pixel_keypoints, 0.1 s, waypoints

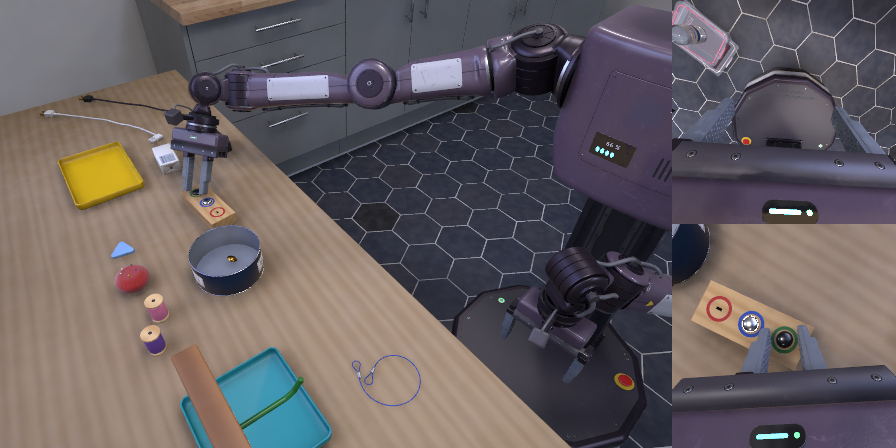R -306 -80 979, -16 97 20, -94 -21 26, 30. L 358 229 800, 2 74 68, -68 -49 55, 110. Camera 1401, -2 -74 -68

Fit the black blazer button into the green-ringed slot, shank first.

R365358499370444499350437499 L719629501666656500733726501
